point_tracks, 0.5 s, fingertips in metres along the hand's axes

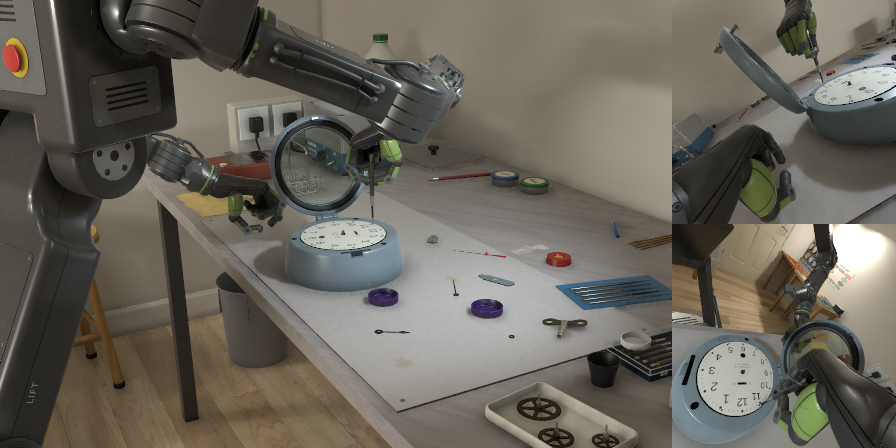R 60 -65 1465, -3 93 37, -95 -14 28, 0, tips 17 35 106, 19 53 108, 7 45 63, -10 43 56, -22 42 51. L -129 13 1586, 40 89 22, -86 45 -23, 3, tips 17 -34 107, 18 -60 107, 6 -43 74, -10 -40 66, -21 -39 59. Base. Camera 554, -4 -94 -33
0: (372.8, 118.4, 1.421)
1: (375.0, 186.3, 1.462)
2: (363.9, 184.8, 1.468)
3 thumb: (0.017, 0.035, 0.106)
4 index: (0.019, 0.053, 0.108)
5 middle: (0.007, 0.045, 0.063)
6 ring: (-0.010, 0.043, 0.056)
7 little: (-0.022, 0.042, 0.051)
10: (239.3, 172.5, 1.559)
11: (261.2, 232.5, 1.583)
12: (271.8, 227.1, 1.589)
13 thumb: (0.017, -0.034, 0.107)
14 index: (0.018, -0.060, 0.107)
15 middle: (0.006, -0.043, 0.074)
16 ring: (-0.010, -0.040, 0.066)
17 little: (-0.021, -0.039, 0.059)
base: (0.000, 0.000, 0.000)

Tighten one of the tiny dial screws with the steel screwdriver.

0: (371.5, 119.1, 1.416)
1: (374.1, 187.2, 1.457)
2: (368.6, 183.4, 1.473)
3 thumb: (0.019, 0.047, 0.100)
4 index: (0.022, 0.041, 0.100)
10: (239.4, 172.5, 1.559)
11: (261.1, 232.6, 1.583)
12: (271.9, 227.1, 1.588)
15 middle: (0.006, -0.043, 0.073)
